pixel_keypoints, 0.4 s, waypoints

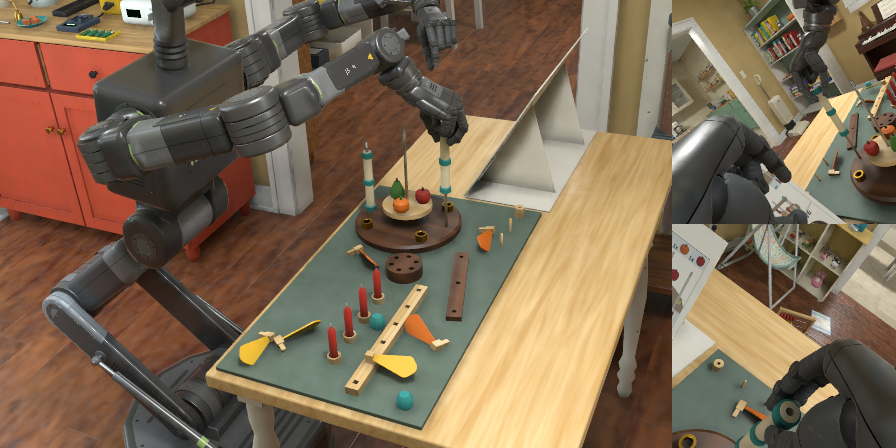R 209 -169 1644, 14 74 66, 95 7 -29, 10, tips 14 34 124, 24 58 125, 6 60 125, -10 43 56, -22 42 51. L 218 -362 1912, 8 100 -1, -15 2 99, 15, tips 15 -26 124, 16 -68 125, 6 -44 74, -10 -40 66, -21 -39 60. Base. Camera 955, -8 -85 -52

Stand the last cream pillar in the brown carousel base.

R603338520602412519612412521t499513495i499495498m500493497r501500500l501499500 L591179500593260498596256502t500500500i500500500m500500500l500500500 B500500500
